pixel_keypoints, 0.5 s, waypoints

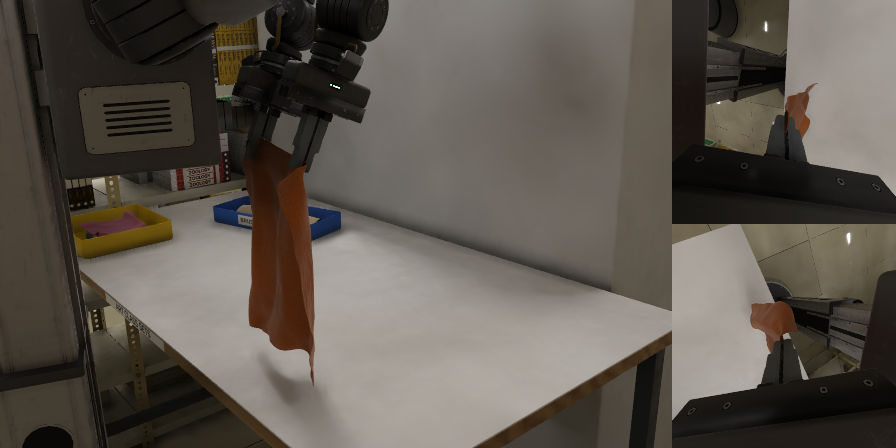R -47 -83 884, -33 94 13, -83 -22 -51, 2. L -126 -112 1030, -30 95 8, 84 23 49, 2. Base. Camera 514, -4 -96 -29

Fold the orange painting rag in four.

R487282497461413494450407496 L436286496416398494405393496 B500500500
